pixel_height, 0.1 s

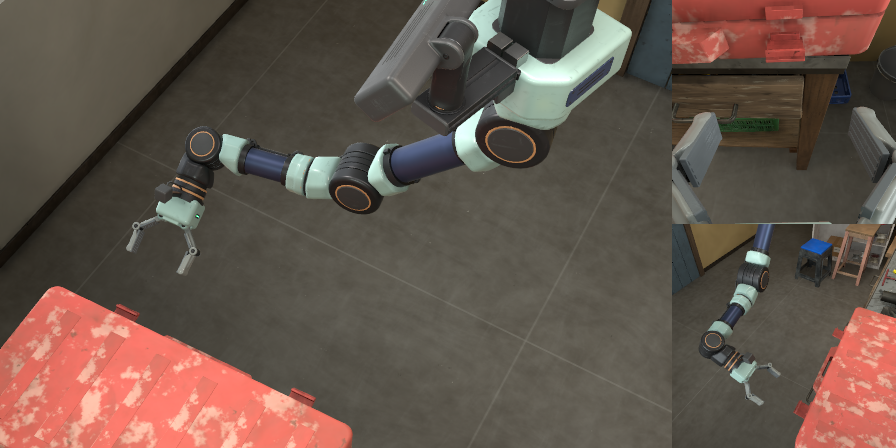R -294 1591 1055, -39 47 -79, -89 1 45, 96. Base. Camera 1667, 2 81 59, 100 -2 0

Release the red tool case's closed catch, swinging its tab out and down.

done
